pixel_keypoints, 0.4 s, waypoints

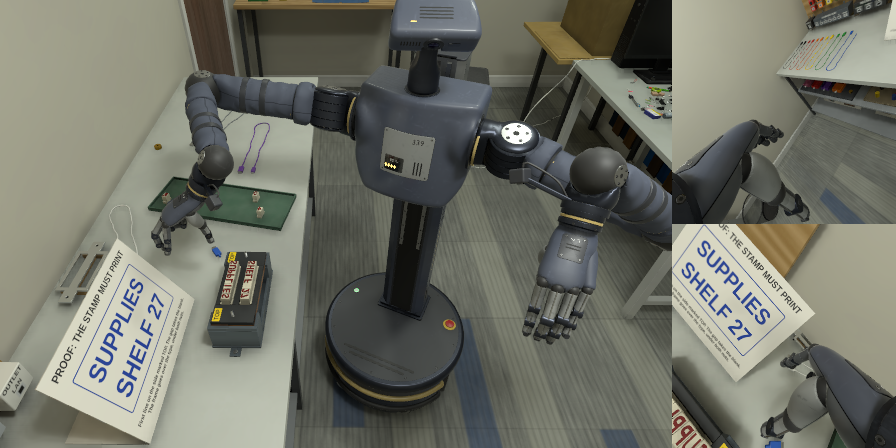R -347 46 1030, 1 74 67, -96 20 -21, 86, tips 15 -5 124, 23 93 128, 6 99 125, -10 40 66, -22 38 59. L 324 127 713, 0 74 67, 44 -61 66, 96, tips 15 12 123, 21 -106 124, 4 -106 125, -12 -107 122, -28 -104 102. Base. Camera 1690, 0 -74 -67

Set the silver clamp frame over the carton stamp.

R276460514318516508269523518t500500500i500507498m500500500r500500500l500500500 L724540500 B500500500
